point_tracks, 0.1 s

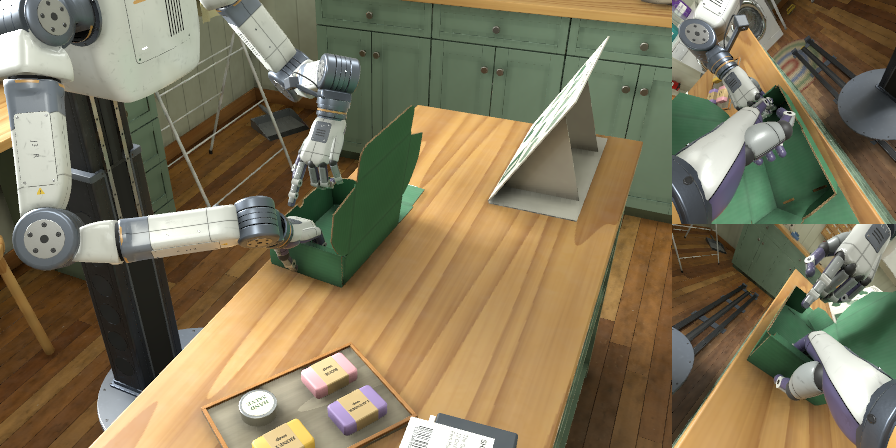R -77 74 1351, 10 75 66, 45 -62 64, 6, tips 15 38 123, 21 59 125, 4 59 124, -13 61 121, -27 60 109. L -30 -85 1431, 13 72 69, 45 -66 60, 0, tips 46 -85 82, 27 -143 97, 5 -46 121, -11 -45 111, -29 -46 102. Base. Camera 1624, -3 -84 -55
0: (285.8, 214.3, 1.272)
1: (291.9, 265.8, 1.343)
2: (298.4, 256.8, 1.359)
3: (0.015, 0.038, 0.123)
4: (0.021, 0.059, 0.125)
5: (0.004, 0.059, 0.124)
6: (-0.013, 0.061, 0.121)
7: (-0.027, 0.060, 0.109)
10: (311.2, 134.0, 1.349)
11: (322.6, 178.1, 1.437)
12: (318.1, 184.2, 1.425)
13: (0.046, -0.085, 0.082)
14: (0.027, -0.143, 0.097)
15: (0.005, -0.046, 0.121)
16: (-0.011, -0.045, 0.111)
17: (-0.029, -0.046, 0.102)
base: (0.000, 0.000, 0.000)

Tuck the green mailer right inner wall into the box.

0: (286.0, 214.2, 1.272)
1: (292.8, 264.6, 1.345)
2: (297.8, 257.7, 1.357)
3: (0.015, 0.043, 0.122)
4: (0.020, 0.054, 0.124)
5: (0.004, 0.057, 0.123)
7: (-0.027, 0.059, 0.109)
10: (305.0, 141.0, 1.335)
11: (316.9, 185.1, 1.423)
12: (312.3, 191.4, 1.411)
14: (0.027, -0.144, 0.097)
15: (0.005, -0.031, 0.110)
16: (-0.009, -0.033, 0.101)
17: (-0.025, -0.036, 0.095)
